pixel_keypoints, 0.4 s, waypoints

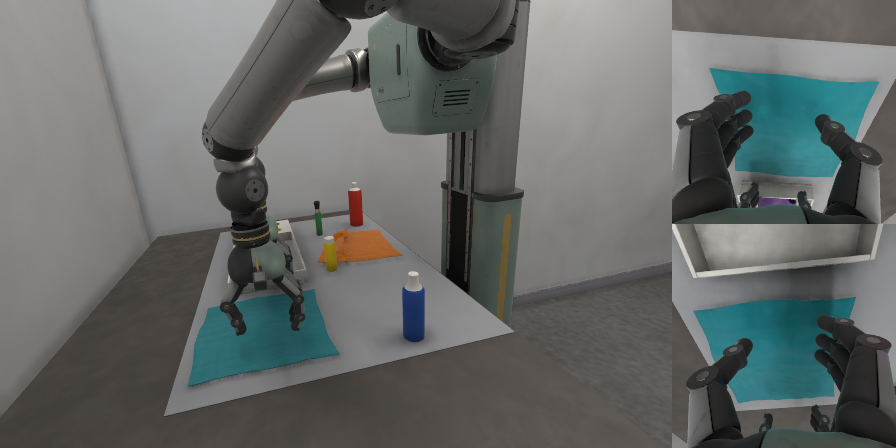R -160 117 739, 9 95 31, 97 -16 18, 74, tips 0 -47 145, 23 45 147, 0 45 147, -23 45 147. L -119 167 574, 10 95 30, -97 16 -18, 74, tips 0 47 145, 23 -45 147, 0 -45 146, -23 -45 147. Base. Camera 394, -8 -95 -30

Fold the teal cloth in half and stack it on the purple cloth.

R422535523409614521453600522t500500500i500500500m500500500r500500500 L423590532406689530462670531t500500500i500500500m500500500r500500500 B500500500
